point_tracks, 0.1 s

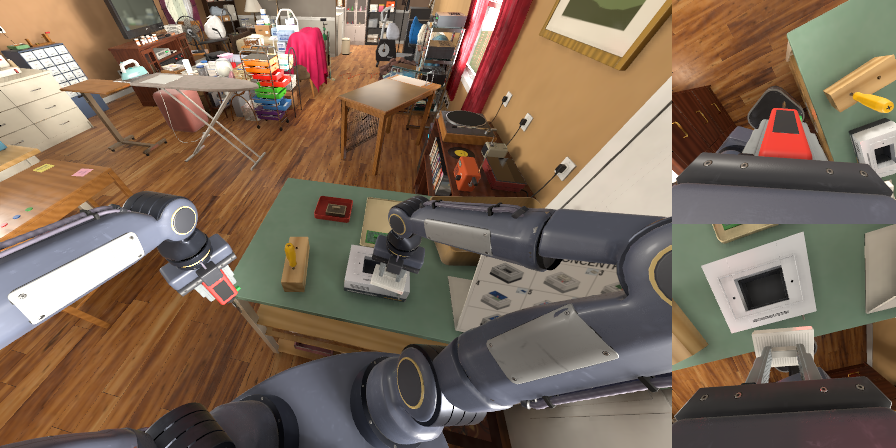R 146 135 602, 0 67 75, 93 28 -24, 35. L -257 139 496, 0 67 74, 66 -56 51, 42. Base. Camera 735, 0 -67 -74
0: (399.0, 246.9, 0.512)
1: (379.3, 269.7, 0.608)
2: (399.5, 276.5, 0.595)
10: (193.9, 254.9, 0.408)
11: (231.7, 276.2, 0.512)
12: (206.0, 295.8, 0.481)
base: (0.000, 0.000, 0.000)

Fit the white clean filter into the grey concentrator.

0: (399.0, 247.1, 0.511)
1: (381.3, 270.7, 0.606)
2: (397.4, 276.1, 0.595)
10: (192.9, 255.2, 0.406)
11: (228.4, 278.5, 0.507)
12: (208.2, 293.9, 0.482)
base: (0.002, 0.002, -0.108)
